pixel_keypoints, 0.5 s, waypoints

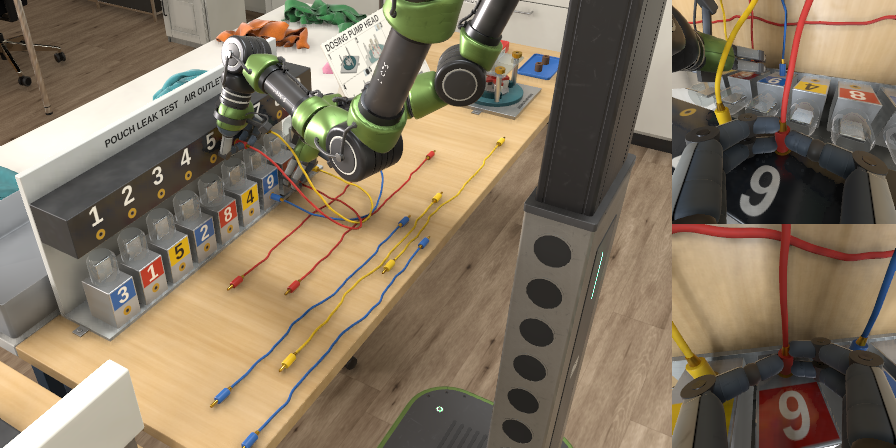R -97 -96 1758, -30 76 57, -46 41 -79, 5, tips 0 -9 125, 12 12 130, -12 13 131. L -200 -167 1560, 5 48 88, -54 75 -38, 4, tips 0 9 125, 12 -11 130, -12 -13 131. Base. Camera 971, -2 -81 -58

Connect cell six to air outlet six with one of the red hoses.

R473379500460437499457441502t500520484i500480487m500478485 L397334501404388502409379500t500480484i500520486m500522485 B502500500
